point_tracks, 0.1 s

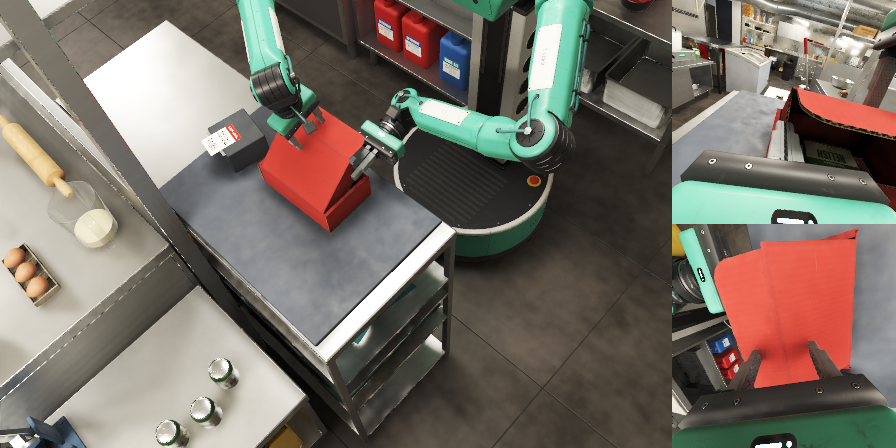R -63 -213 1423, 31 31 90, -63 77 -6, 70. L 42 -117 1428, -64 75 -16, -74 -55 38, 2. Base. Camera 2161, -14 -51 -85
0: (288.3, 105.4, 1.315)
1: (320.2, 115.7, 1.426)
2: (295.5, 145.6, 1.421)
10: (385.5, 134.4, 1.447)
11: (349.5, 169.8, 1.432)
12: (356.6, 174.7, 1.423)
base: (0.000, 0.000, 0.000)

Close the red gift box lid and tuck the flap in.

0: (288.5, 105.3, 1.315)
1: (320.3, 115.6, 1.425)
2: (295.7, 145.6, 1.420)
10: (385.6, 134.3, 1.448)
11: (346.3, 167.3, 1.436)
12: (359.9, 176.6, 1.420)
